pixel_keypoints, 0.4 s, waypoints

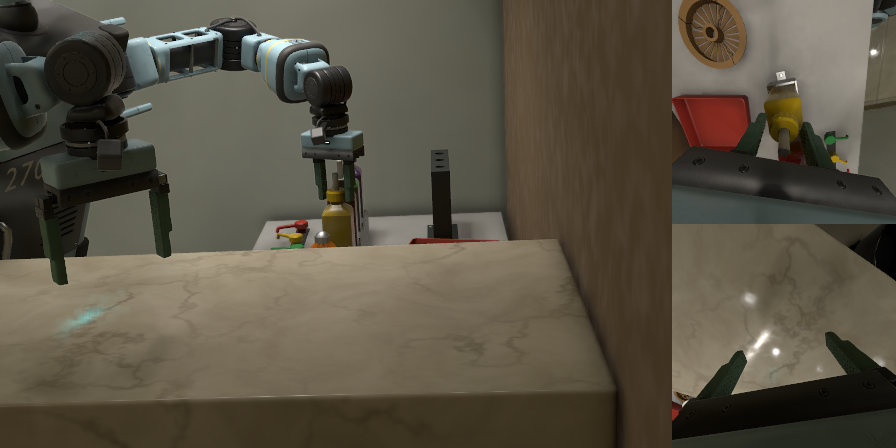R -243 37 1129, 7 95 30, -82 22 -53, 110. L 1 -58 1987, 8 95 30, -87 -8 49, 48. Base. Camera 705, -7 -95 -29

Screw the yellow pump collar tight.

R262390500 L496362500487457487512451513 B500500500
